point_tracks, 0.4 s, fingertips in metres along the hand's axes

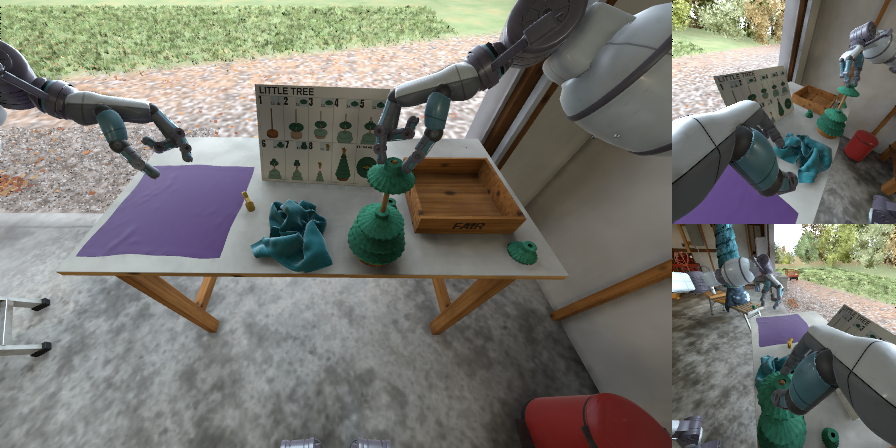R 111 -122 434, -27 87 41, -86 -41 30, 16, tips 23 33 154, 24 82 155, 9 56 79. L -355 -132 494, 48 81 34, -66 59 -47, 31, tips 21 -22 153, 22 -94 155, 9 -54 93. Base. Head 0 52. Camera 564, 0 -62 -78
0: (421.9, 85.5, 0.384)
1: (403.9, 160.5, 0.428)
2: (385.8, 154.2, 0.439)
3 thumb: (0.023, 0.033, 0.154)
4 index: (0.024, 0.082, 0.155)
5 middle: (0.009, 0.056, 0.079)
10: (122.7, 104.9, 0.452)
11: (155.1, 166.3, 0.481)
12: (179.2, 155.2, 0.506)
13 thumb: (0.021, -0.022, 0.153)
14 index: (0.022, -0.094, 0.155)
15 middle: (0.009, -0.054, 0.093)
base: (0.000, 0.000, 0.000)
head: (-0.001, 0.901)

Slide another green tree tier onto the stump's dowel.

0: (410.3, 128.2, 0.443)
1: (392.0, 188.9, 0.490)
2: (383.1, 185.4, 0.496)
3 thumb: (0.024, 0.043, 0.151)
4 index: (0.025, 0.072, 0.153)
10: (122.9, 105.2, 0.453)
11: (155.2, 166.5, 0.482)
12: (179.3, 155.4, 0.506)
13 thumb: (0.022, -0.022, 0.153)
14 index: (0.021, -0.094, 0.154)
